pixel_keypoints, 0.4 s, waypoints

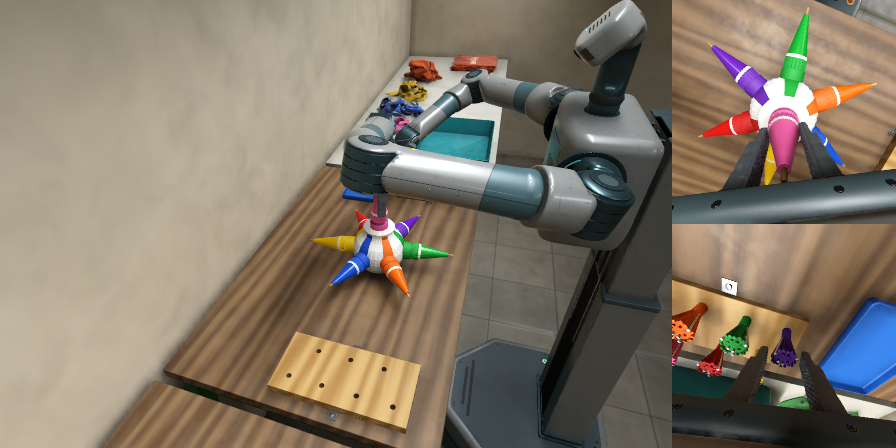R 283 -184 1675, 13 44 89, -98 -6 17, 48. L 132 -49 1250, 5 81 59, 14 58 -81, 46. Base. Camera 930, -5 -81 -59

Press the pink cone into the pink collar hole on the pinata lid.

R569406500577431500560430500 L543429508545488511540474505 B500500500
